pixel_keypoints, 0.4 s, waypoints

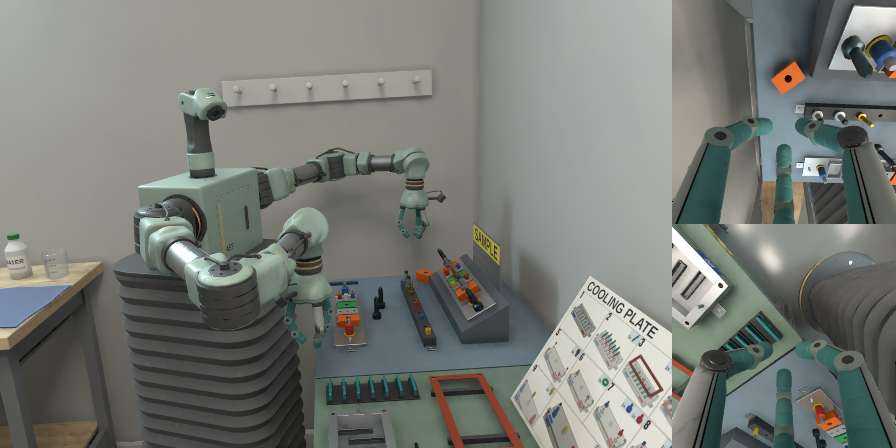R -48 241 1155, 6 97 25, -37 -21 91, 30, tips 0 -22 147, 20 12 147, -20 12 147. L 257 30 1782, 2 97 25, 56 20 -81, 29, tips 0 23 147, 19 -12 147, -19 -11 147. Base. Camera 1502, -6 -97 -25

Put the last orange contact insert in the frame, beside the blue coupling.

R473588500480674497472659502i500500500m501500500 L580504529585556529574553526t500500500i500499500m500500500 B500500500
